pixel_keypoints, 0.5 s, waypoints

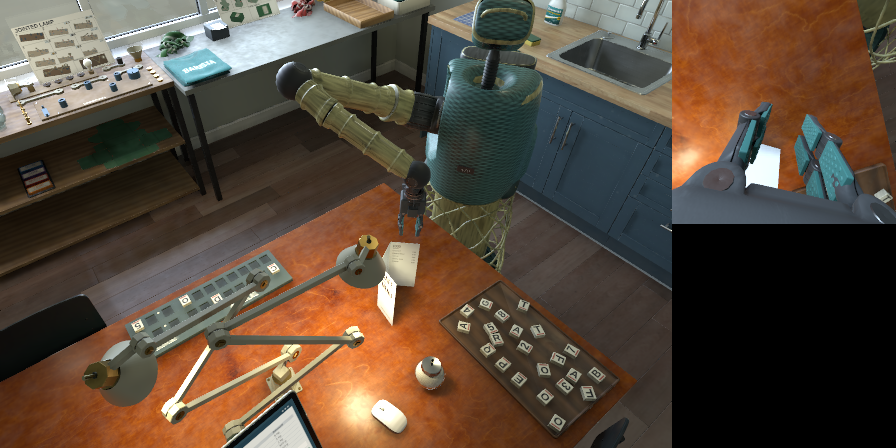R 252 12 1600, 2 71 71, 99 6 -9, 42. Base. Camera 1301, -3 -71 -71

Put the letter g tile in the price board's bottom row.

R623498468608533472627539467 B500500500
